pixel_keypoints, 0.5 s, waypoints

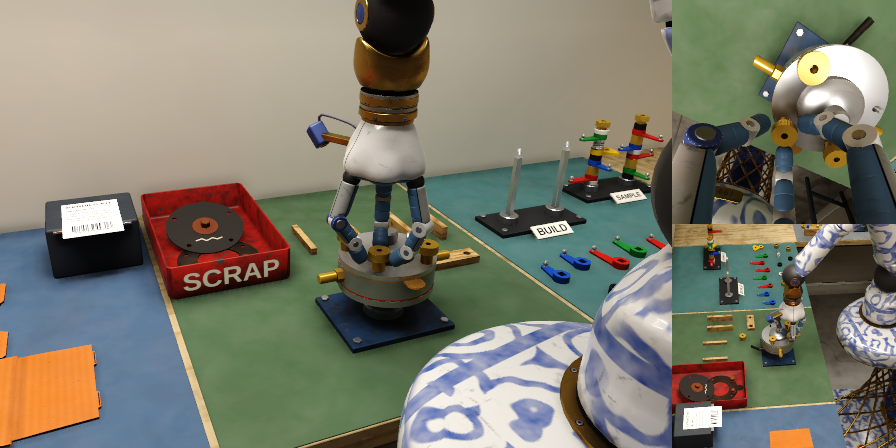R 49 27 677, -3 91 42, 92 -14 38, 30, tips 0 -23 146, 20 12 146, -20 11 146. Base. Camera 429, 3 -91 -42

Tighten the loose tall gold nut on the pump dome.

R549382499544551477541518522t500501500i500500500m500500500 B500500500
